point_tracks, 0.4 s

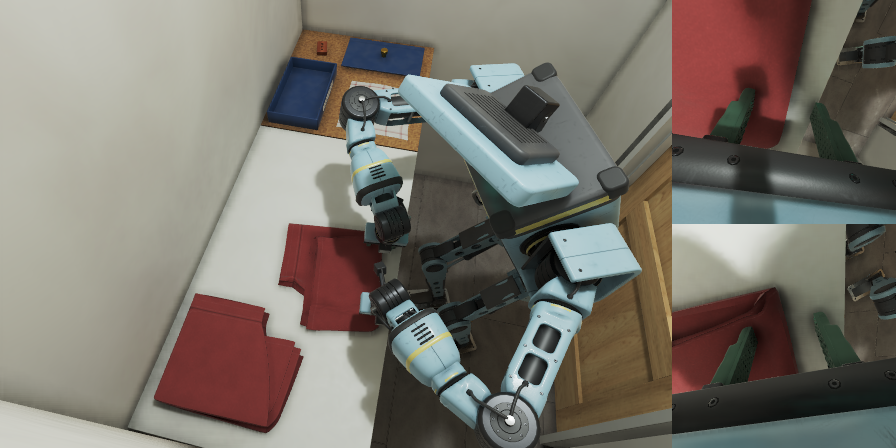R 130 55 1185, -2 27 96, 99 11 -1, 60. L 112 224 1081, -2 30 95, 99 11 -2, 59. Base. Camera 1059, 0 -52 -85
0: (386.1, 231.8, 1.070)
1: (366.5, 240.8, 1.186)
2: (394.5, 243.9, 1.185)
10: (383.8, 303.6, 0.966)
11: (392.9, 310.7, 1.080)
12: (362.7, 307.2, 1.081)
base: (0.000, 0.000, 0.000)

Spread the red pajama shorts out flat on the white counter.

0: (386.0, 232.1, 1.072)
1: (366.8, 241.1, 1.188)
2: (394.6, 244.0, 1.186)
10: (383.6, 303.8, 0.968)
11: (393.1, 311.0, 1.081)
12: (363.0, 307.6, 1.083)
base: (-0.008, 0.001, 0.007)
